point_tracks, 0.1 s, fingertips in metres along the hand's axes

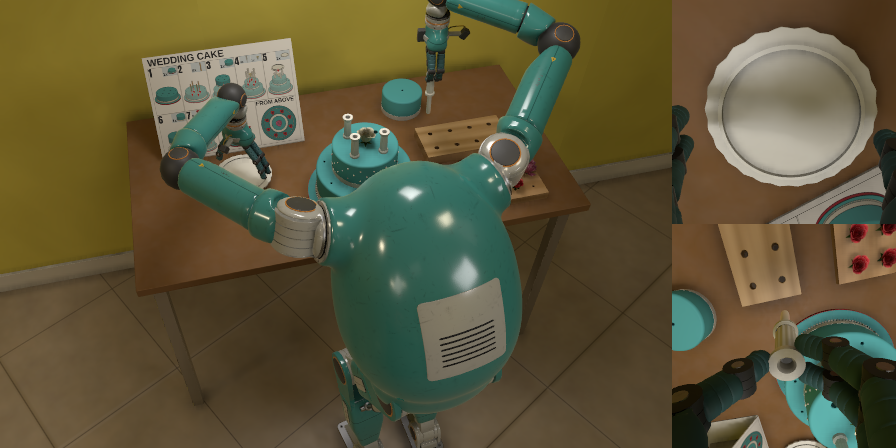R 250 -395 1765, 2 65 76, 8 76 -65, 16, tips 0 -17 145, 12 16 147, -12 17 147. L -262 -168 1886, 0 65 76, -90 -33 29, 126, tips 0 75 146, 12 -75 147, -12 -75 147. Base. Camera 2104, 0 -65 -76
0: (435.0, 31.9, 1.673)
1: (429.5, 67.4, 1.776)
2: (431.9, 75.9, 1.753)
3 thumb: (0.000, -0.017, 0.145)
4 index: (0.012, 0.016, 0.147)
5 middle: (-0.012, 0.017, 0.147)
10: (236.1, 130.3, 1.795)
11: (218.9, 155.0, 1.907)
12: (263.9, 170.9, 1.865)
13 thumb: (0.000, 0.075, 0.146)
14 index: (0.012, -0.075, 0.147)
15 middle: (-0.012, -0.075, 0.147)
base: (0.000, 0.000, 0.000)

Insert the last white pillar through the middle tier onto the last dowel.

0: (415.7, 31.5, 1.638)
1: (410.2, 69.7, 1.736)
2: (412.8, 74.8, 1.722)
3 thumb: (0.000, -0.009, 0.142)
4 index: (0.012, 0.009, 0.145)
5 middle: (-0.012, 0.010, 0.144)
10: (236.2, 130.2, 1.794)
11: (218.9, 154.8, 1.907)
12: (263.9, 170.7, 1.864)
14 index: (0.012, -0.074, 0.147)
15 middle: (-0.012, -0.074, 0.147)
